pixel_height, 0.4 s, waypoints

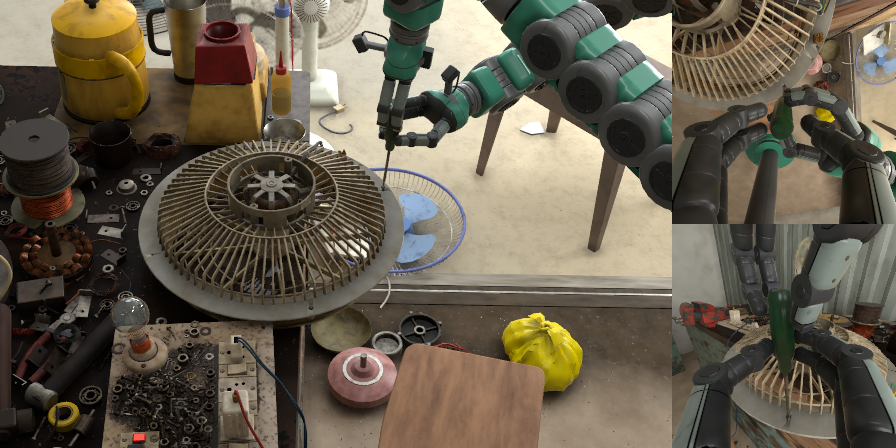R 123 978 1294, -77 -1 -63, -63 -6 77, 18, tips 0 -18 145, 12 17 147, -12 17 147. L 121 935 1291, -6 100 1, 30 1 95, 33, tips 0 26 145, 12 -24 146, -12 -25 147. Camera 1163, 2 67 74, 100 -3 0

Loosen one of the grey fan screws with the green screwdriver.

R393133184500500500485t500517493i500488496m500486495 L395113228495607503500t500500500i500499500m500500500
